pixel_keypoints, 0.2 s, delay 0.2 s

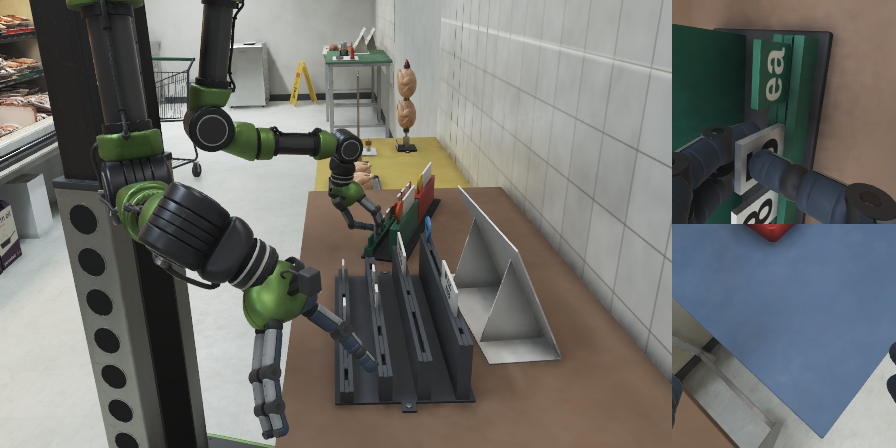R -14 184 650, 44 90 -8, -69 28 -67, 126, tips 0 -75 146, 12 74 147, -12 74 147. L 89 18 1532, 54 83 13, -77 43 47, 0, tips 0 -11 134, 12 -23 150, -12 -23 150. Base. Camera 622, -2 -93 -37

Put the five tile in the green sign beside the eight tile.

R441599500 L508452500529512501537506499t500499498i500491501m500491501 B500500500
